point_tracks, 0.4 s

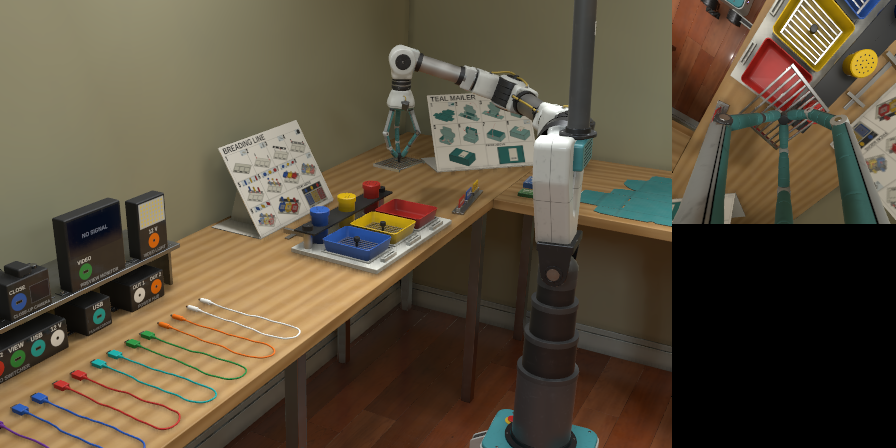R 197 -221 2612, -1 94 35, -91 -15 38, 12, tips 0 -12 198, 10 6 199, -11 6 199. Base. Camera 1794, 0 -93 -35
0: (399.3, 114.7, 2.569)
1: (402.9, 153.0, 2.606)
2: (393.4, 151.8, 2.618)
3: (0.000, -0.012, 0.198)
4: (0.010, 0.006, 0.199)
5: (-0.011, 0.006, 0.199)
base: (0.000, 0.000, 0.000)

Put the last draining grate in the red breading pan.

0: (399.2, 114.6, 2.568)
1: (401.0, 152.6, 2.607)
2: (395.0, 151.9, 2.615)
3: (0.000, 0.003, 0.193)
4: (-0.013, -0.007, 0.189)
5: (0.011, -0.006, 0.189)
base: (-0.068, -0.018, -0.093)
